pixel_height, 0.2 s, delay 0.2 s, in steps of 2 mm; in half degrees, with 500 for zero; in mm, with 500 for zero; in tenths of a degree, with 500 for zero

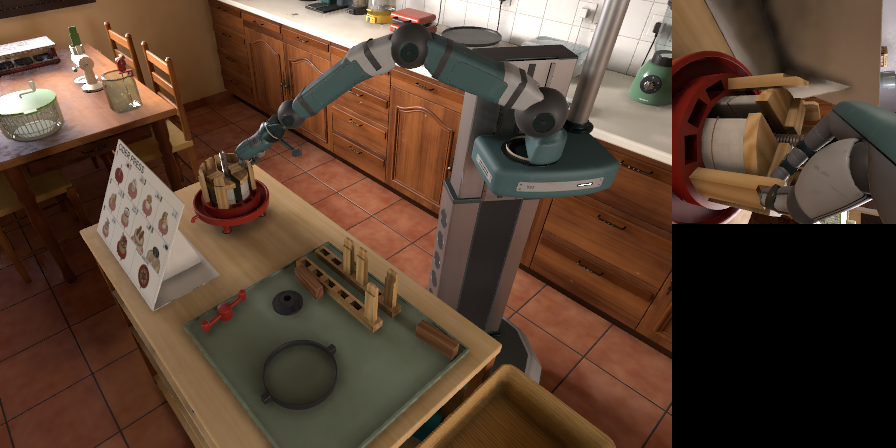R -275 720 1186, -24 81 54, -90 2 -44, 0, tips 15 38 124, 16 58 125, 7 44 66. Base. Camera 1715, -1 63 78, 100 2 0

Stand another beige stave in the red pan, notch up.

R248162497500500500505t500495500i500503500m500500500 B500500500
